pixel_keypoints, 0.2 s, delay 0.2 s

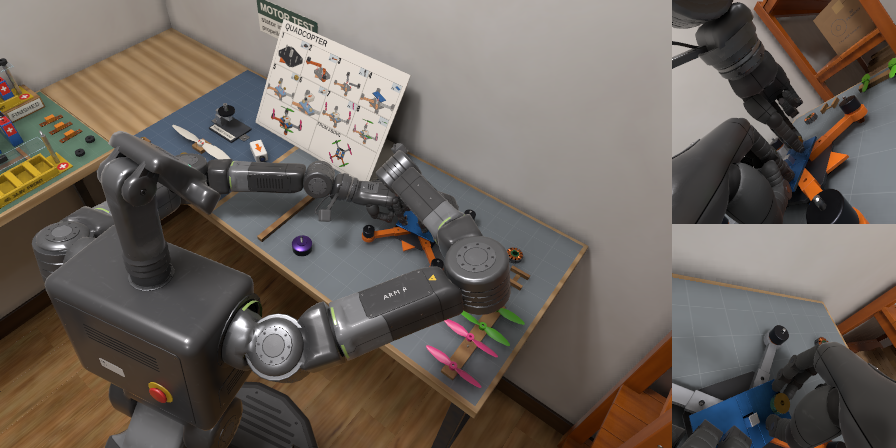R 229 8 1170, 0 65 76, 100 -5 5, 24, tips 14 26 125, 25 65 126, 6 64 125, -10 42 59, -21 41 53. L 157 -6 1194, 60 60 54, -78 29 55, 0, tips 21 -44 80, 17 -51 125, 6 -43 74, -10 -40 66, -22 -38 60. Base. Camera 935, 0 -65 -76

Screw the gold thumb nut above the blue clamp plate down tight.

R605451500592514489602494511t500500500i500502500m500501500r500499502l500499502 L538453508561501509568499509t500500500i500501499m500500501r500500500l500500500 B500500500
